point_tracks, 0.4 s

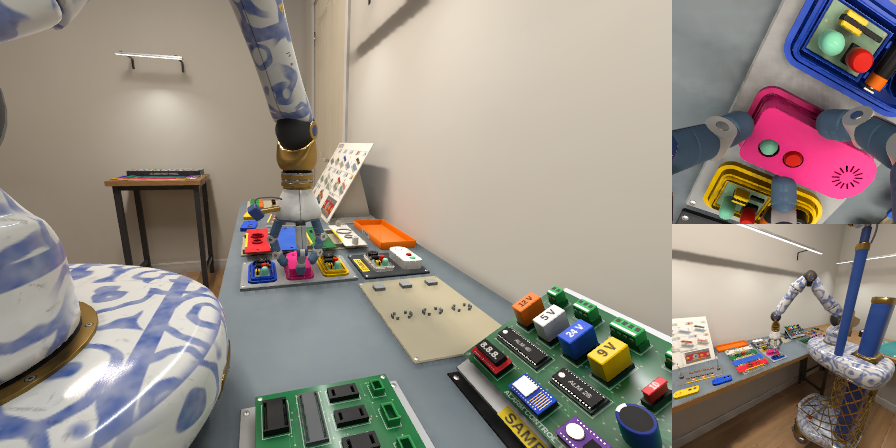R -74 75 609, -2 96 26, -23 -26 94, 46, tips 0 -30 146, 27 16 146, -28 16 146. Base. Camera 265, 2 -97 -26
0: (296.9, 201.7, 0.577)
1: (299.9, 267.3, 0.577)
2: (296.2, 254.7, 0.640)
3: (0.000, -0.030, 0.146)
4: (0.027, 0.016, 0.146)
5: (-0.028, 0.016, 0.146)
base: (0.000, 0.000, 0.000)

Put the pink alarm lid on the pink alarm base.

0: (296.9, 202.3, 0.577)
1: (300.2, 268.6, 0.574)
2: (296.1, 254.6, 0.643)
3: (0.000, -0.034, 0.146)
4: (0.031, 0.018, 0.146)
5: (-0.032, 0.018, 0.146)
